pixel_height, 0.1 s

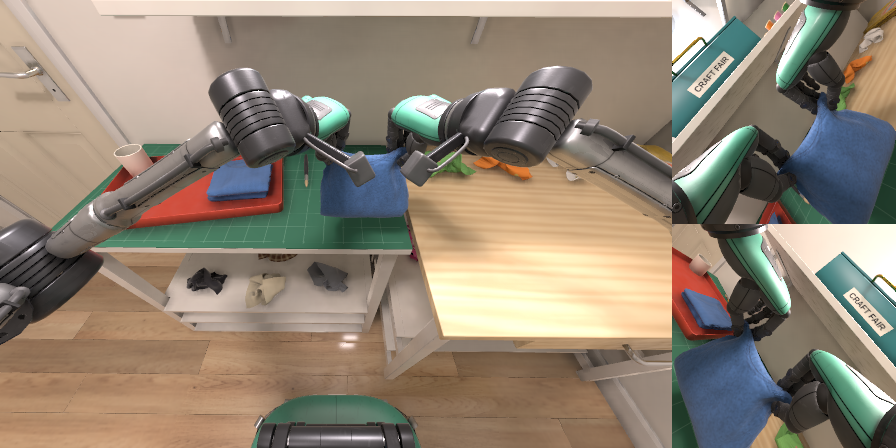R 111 223 367, 0 88 47, -50 -41 76, 5, tips 15 29 124, 23 51 126, 3 48 126, -13 47 122, -28 49 110. L -8 224 367, 0 88 47, -49 41 -77, 5, tips 17 -35 124, 22 -57 126, 8 -53 128, -13 -47 122, -28 -49 109. Base. Head 0 38. Camera 454, 0 75 66, 100 0 0

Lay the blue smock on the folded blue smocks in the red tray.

R397151231500500500495t503531488i496480490m502491495r500500500l500500500 L331152230500500500495t502468486i498519492m497514493r500500500l500500500 B499537499
